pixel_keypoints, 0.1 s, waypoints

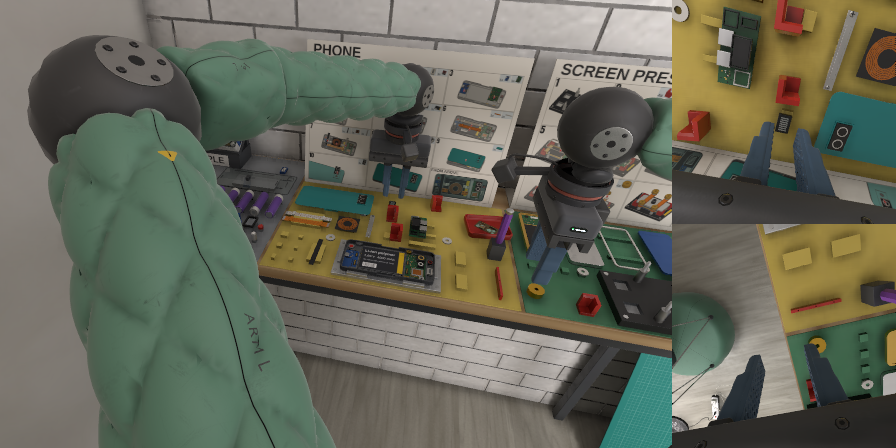R 292 57 565, -3 79 62, 22 -60 77, 40. L 120 -70 812, -3 79 62, -98 -15 15, 21. Camera 488, 3 -79 -62

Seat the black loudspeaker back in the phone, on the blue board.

R734455502704579503697538502 L563378512547454511565458511
